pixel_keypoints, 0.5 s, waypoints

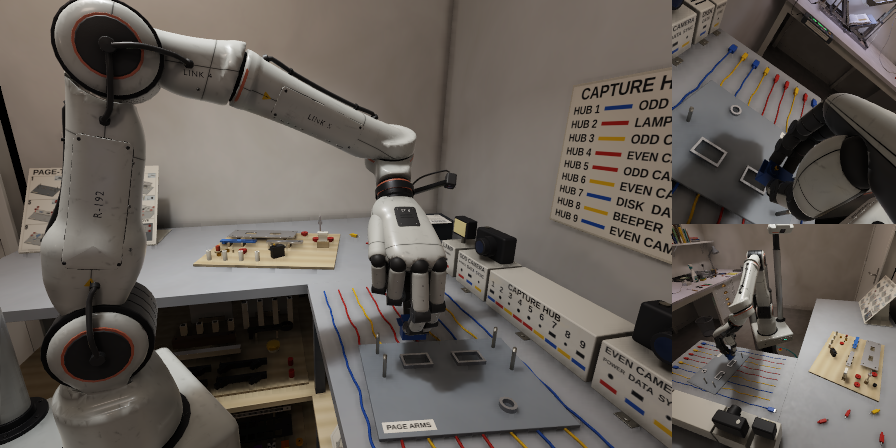R 126 151 526, 0 96 28, 8 28 -96, 15, tips 21 47 176, 33 84 178, 9 83 178, -14 60 79, -31 60 72. Base. Camera 380, 0 -96 -27

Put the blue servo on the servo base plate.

R585560510578656493582667519t502516495i499491497m499492496r500500500l501500500 B500500500
